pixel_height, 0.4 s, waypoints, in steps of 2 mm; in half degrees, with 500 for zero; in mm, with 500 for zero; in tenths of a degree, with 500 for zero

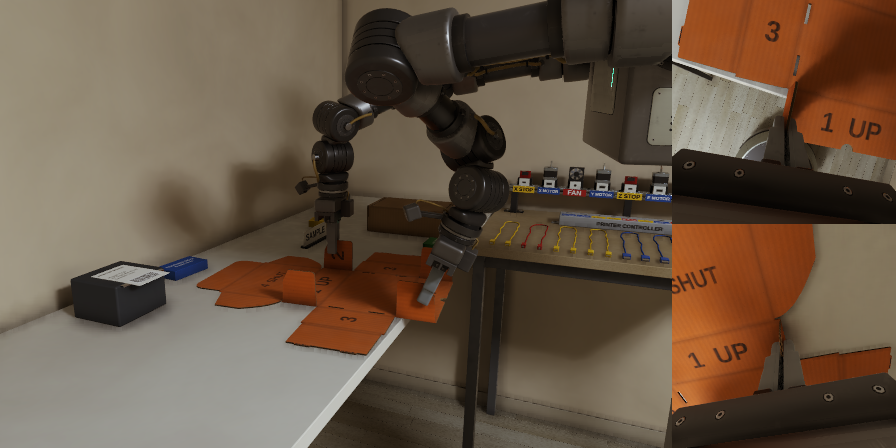R -8 338 1170, 0 100 0, 33 0 94, 3. L 156 342 877, -36 92 13, 33 0 94, 2. Base. Camera 1191, 0 23 97, 100 0 0

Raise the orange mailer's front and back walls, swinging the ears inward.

R336244430507500519497 L420291428492500481498 B500500500
